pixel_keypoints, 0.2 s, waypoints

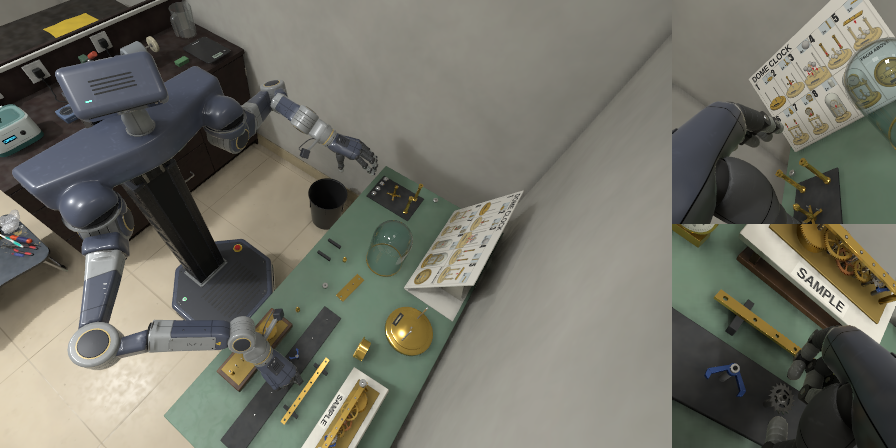R -148 435 986, -7 53 85, 80 53 -27, 23, tips 17 21 106, 17 73 107, 6 43 74, -10 40 66, -21 39 60. L 70 -180 1123, 34 54 77, -87 -12 47, 96, tips 15 12 123, 21 -106 124, 4 -106 125, -13 -107 122, -28 -104 102. Base. Camera 1108, 7 -53 -85

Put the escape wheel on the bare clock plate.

R446708503443711503456728501t500500500i500500500m500500501r500500501l500500501 L508380500 B500500500
